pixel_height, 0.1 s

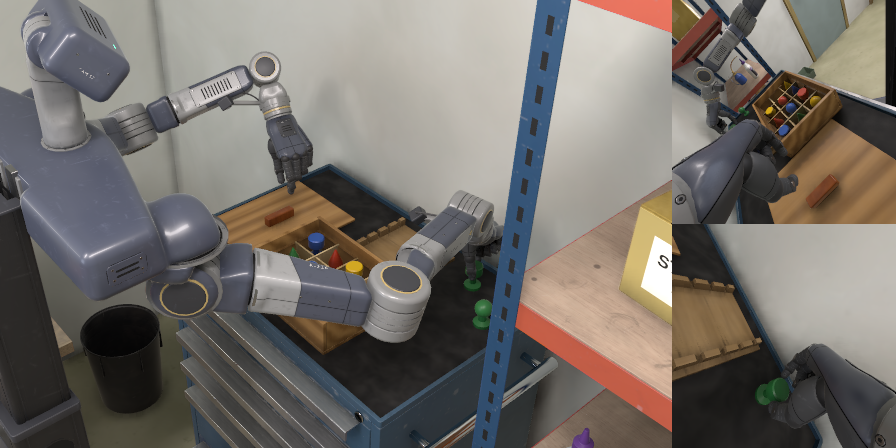R 277 1036 1303, 11 99 0, 33 -4 94, 23, tips 15 20 125, 15 74 126, 6 43 74, -10 40 66, -22 39 59. L -102 962 1483, 2 100 -3, -46 3 89, 18, tips 15 -24 124, 15 -70 125, 6 -43 74, -10 -40 66, -22 -39 59. Base. Camera 1090, 0 58 81, 100 0 0

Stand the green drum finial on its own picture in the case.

R474264054500500500494t500505500i500495500m500500500r500500500l501500499 L285182128500500500501t500500500i500500500m500500500r500500500l500500499 B500500500
